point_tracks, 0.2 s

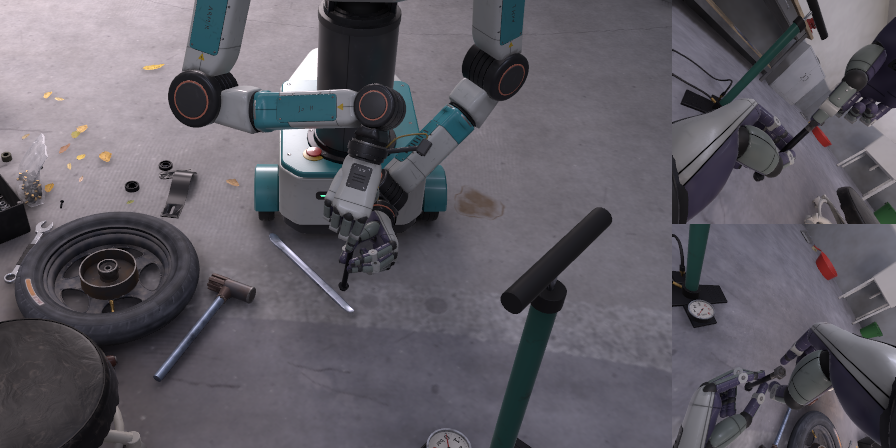R 30 21 1333, -13 69 71, -28 66 -70, 14, tips 15 24 122, 15 70 123, 6 36 87, -8 31 79, -18 32 70. L 25 64 1383, -73 44 -52, -68 -49 54, 6, tips 14 -37 122, 22 -59 122, 7 -57 123, -8 -29 64, -17 -31 56. Camera 1216, 4 -76 -65
0: (364.0, 183.1, 1.248)
1: (355.3, 228.5, 1.345)
2: (349.9, 242.0, 1.321)
3: (0.015, 0.024, 0.122)
4: (0.015, 0.070, 0.123)
5: (0.006, 0.036, 0.087)
6: (-0.008, 0.031, 0.079)
7: (-0.018, 0.032, 0.070)
10: (397.2, 229.6, 1.445)
11: (344.4, 256.2, 1.390)
12: (354.6, 263.9, 1.376)
13: (0.014, -0.037, 0.122)
14: (0.022, -0.059, 0.122)
15: (0.007, -0.057, 0.123)
16: (-0.008, -0.029, 0.064)
17: (-0.017, -0.031, 0.056)

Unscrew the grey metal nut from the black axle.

0: (364.5, 181.9, 1.250)
1: (355.6, 227.9, 1.346)
2: (349.9, 241.3, 1.321)
5: (0.006, 0.036, 0.086)
6: (-0.008, 0.031, 0.078)
7: (-0.018, 0.033, 0.071)
10: (397.2, 229.5, 1.445)
11: (345.5, 257.0, 1.388)
12: (353.4, 262.9, 1.377)
13: (0.016, -0.047, 0.118)
14: (0.022, -0.055, 0.121)
15: (0.006, -0.051, 0.121)
16: (-0.008, -0.029, 0.063)
17: (-0.016, -0.031, 0.058)
